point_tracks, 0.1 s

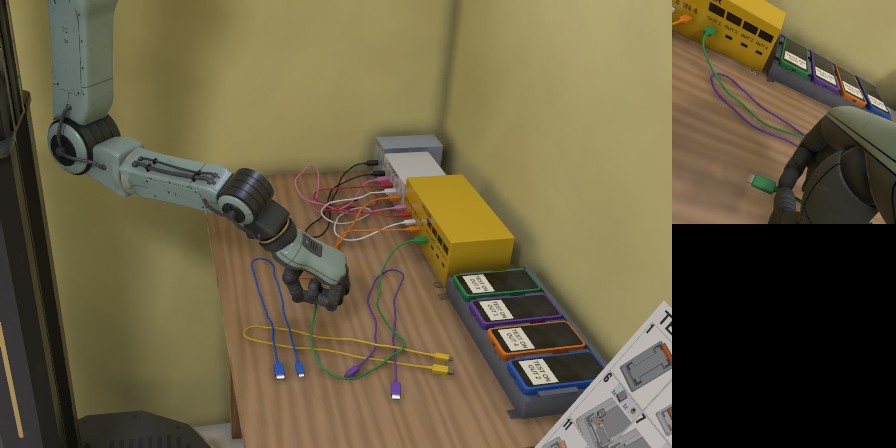R -34 141 1361, -7 81 58, 100 8 1, 0, tips 22 47 129, 25 64 131, 8 53 84, -13 49 75. Base. Camera 830, 5 -87 -49
0: (319.7, 249.2, 1.292)
1: (310.1, 302.8, 1.361)
2: (321.4, 303.7, 1.362)
3: (0.022, 0.047, 0.129)
4: (0.025, 0.064, 0.131)
5: (0.008, 0.053, 0.084)
6: (-0.013, 0.049, 0.075)
base: (0.000, 0.000, 0.000)

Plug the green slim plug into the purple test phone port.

0: (321.8, 245.8, 1.287)
1: (312.6, 299.4, 1.357)
2: (323.9, 300.4, 1.357)
3: (0.023, 0.051, 0.127)
4: (0.026, 0.061, 0.129)
5: (0.008, 0.053, 0.085)
